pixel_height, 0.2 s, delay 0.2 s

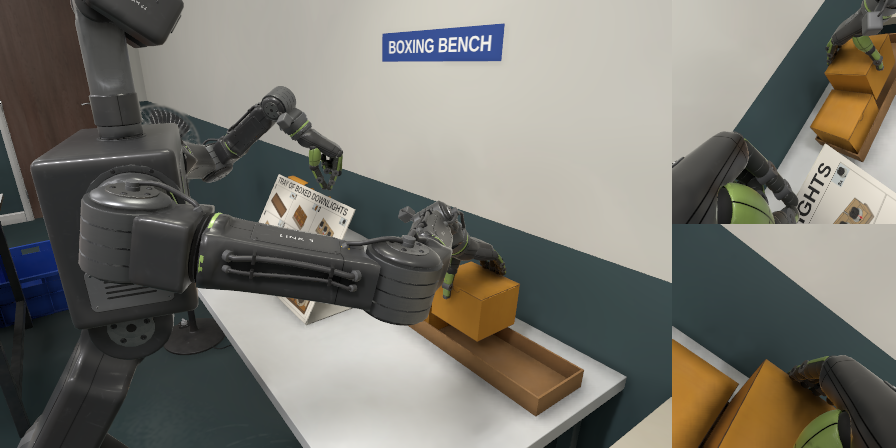R 269 466 856, 11 98 15, 82 -17 54, 96, tips 17 -17 120, 21 110 122, 4 107 126, -12 108 121, -28 102 103. L -31 302 1062, 0 100 0, -100 0 -3, 0, tips 14 -40 123, 18 -51 125, 7 -43 68, -10 -41 60, -22 -40 55. Base. Camera 613, -1 36 93, 100 3 0

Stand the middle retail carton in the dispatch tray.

R467299101500500500499t496519504i499472505m502485501r501486503l500501500 L326184311t502497500i500503500m500500501r500500501l500500500 B500500500
